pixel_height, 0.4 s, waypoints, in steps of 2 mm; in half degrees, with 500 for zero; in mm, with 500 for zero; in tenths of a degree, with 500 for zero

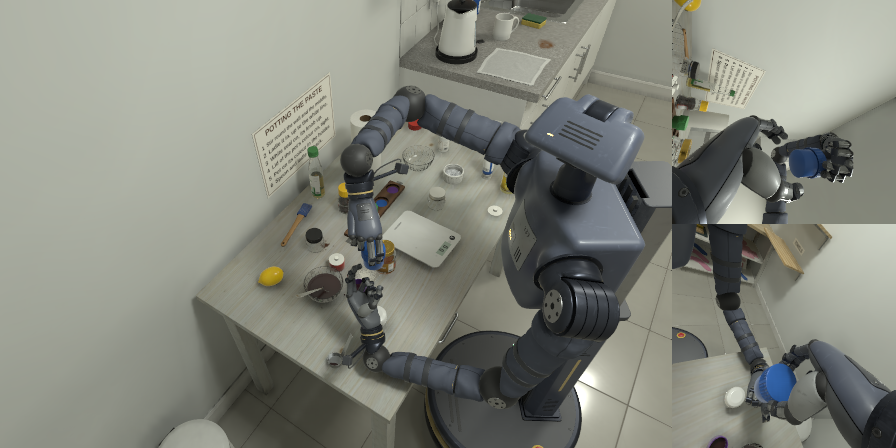R 24 873 720, 0 100 0, 12 0 -99, 49, tips 15 14 124, 24 79 125, 6 78 125, -10 43 56, -22 41 51. L 10 968 700, 32 -91 25, 63 1 -78, 70, tips 15 -4 125, 24 -89 125, 6 -90 126, -10 -41 66, -21 -39 60. Base. Camera 1957, -5 73 68, 100 7 0

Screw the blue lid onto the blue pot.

R372249542500500500485t502536490i498482497m500481495r500500500l501499501 L369266513502501497501t500501500i500499500m500500500l500500500 B500500500
